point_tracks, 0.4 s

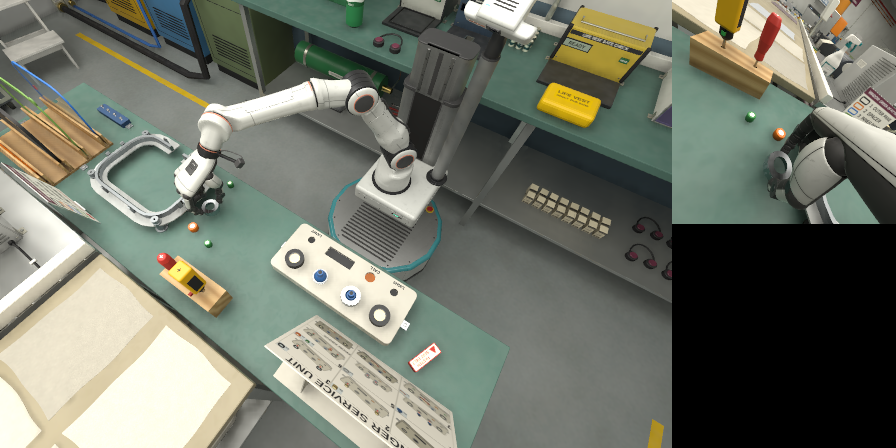R -419 -62 1052, -2 49 87, -76 56 -33, 29, tips 21 31 176, 22 101 178, 9 61 96, -14 58 86, -30 57 77. Base. Camera 926, 1 -49 -87
0: (194.8, 182.1, 0.948)
1: (214.6, 200.1, 1.060)
2: (201.5, 208.1, 1.044)
3: (0.021, 0.031, 0.176)
4: (0.022, 0.101, 0.178)
5: (0.009, 0.061, 0.096)
6: (-0.014, 0.058, 0.086)
7: (-0.030, 0.057, 0.077)
base: (0.000, 0.000, 0.000)

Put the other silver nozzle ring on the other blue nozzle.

0: (211.1, 188.7, 0.899)
1: (227.7, 207.9, 1.010)
2: (218.8, 214.3, 0.998)
3: (0.022, 0.048, 0.173)
4: (0.024, 0.084, 0.175)
5: (0.009, 0.062, 0.090)
6: (-0.015, 0.059, 0.080)
7: (-0.030, 0.058, 0.073)
